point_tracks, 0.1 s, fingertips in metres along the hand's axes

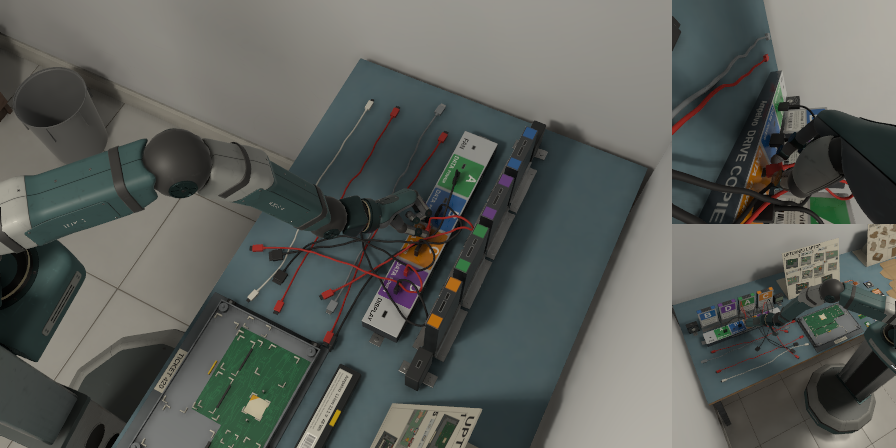R 176 10 1520, 65 56 51, 58 -80 13, 0, tips 10 38 123, 21 58 127, 7 45 62. Base. Camera 1431, -7 -44 -89
0: (386.5, 192.6, 1.459)
1: (421.1, 231.9, 1.518)
2: (426.9, 223.8, 1.521)
3 thumb: (0.010, 0.038, 0.123)
4 index: (0.021, 0.058, 0.127)
5 middle: (0.007, 0.045, 0.062)
base: (0.000, 0.000, 0.000)

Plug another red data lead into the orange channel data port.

0: (387.0, 190.7, 1.459)
1: (421.2, 230.8, 1.518)
2: (426.9, 222.6, 1.521)
3 thumb: (0.017, 0.054, 0.118)
4 index: (0.020, 0.037, 0.119)
